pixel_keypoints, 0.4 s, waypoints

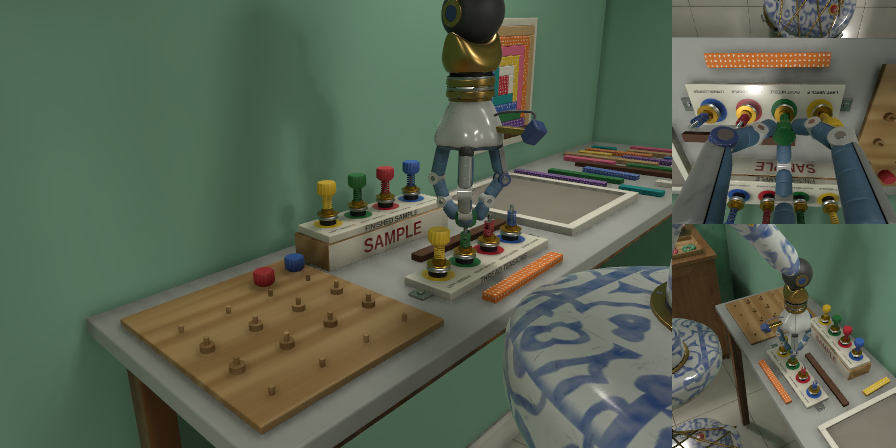R 175 -16 753, 4 95 32, -97 12 -21, 21, tips 0 -18 146, 16 9 146, -16 9 146. Base. Camera 314, -4 -95 -32

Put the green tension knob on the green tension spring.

R631352502637483500619486503t500510496i487492493m512493494 B501501500
